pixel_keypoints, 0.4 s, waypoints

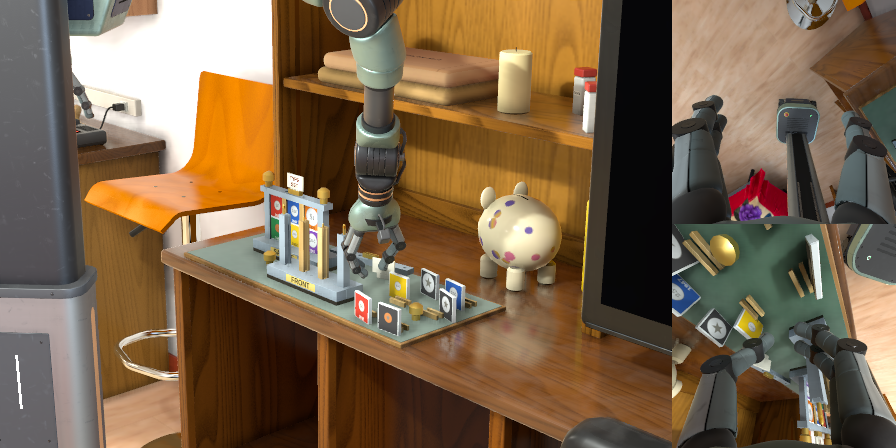R 66 73 1994, -1 80 60, -97 13 -20, 22, tips 0 -20 146, 12 19 147, -12 19 147. L -600 -240 2370, 0 96 29, 100 2 -6, 126, tips 0 75 145, 12 -74 147, -12 -74 147. Base. Camera 741, 0 -96 -29

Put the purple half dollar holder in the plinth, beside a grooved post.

R558444519562540500542542496t500500500i500500500m500500500 L215247500253331500186330500 B500499500
